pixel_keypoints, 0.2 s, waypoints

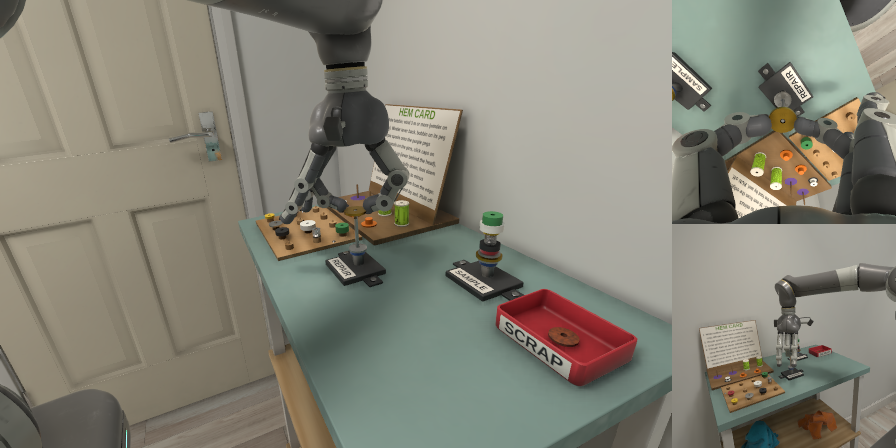R 29 -23 562, 8 92 38, -95 -4 30, 26, tips 0 -27 158, 30 103 173, 0 22 160, -30 95 176. Base. Camera 300, -8 -92 -38

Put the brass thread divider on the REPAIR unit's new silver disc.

R512373506527487510508486503t500510495i500505496m500485492r500500500 B500500500
